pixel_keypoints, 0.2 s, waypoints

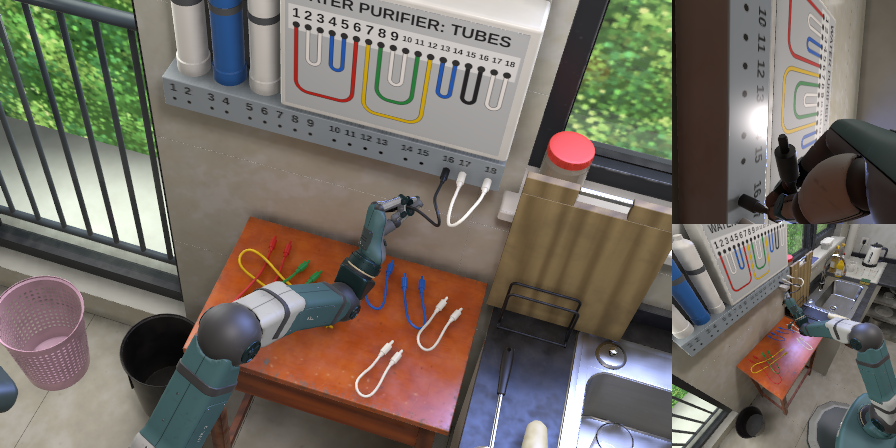R 150 -41 1656, 86 -44 27, -25 -81 -53, 0, tips 10 44 124, 17 49 125, 7 44 67. Base. Camera 1649, 4 -63 -78

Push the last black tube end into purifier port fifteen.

R524508500578473500576461500t508527488i505474486m500500499
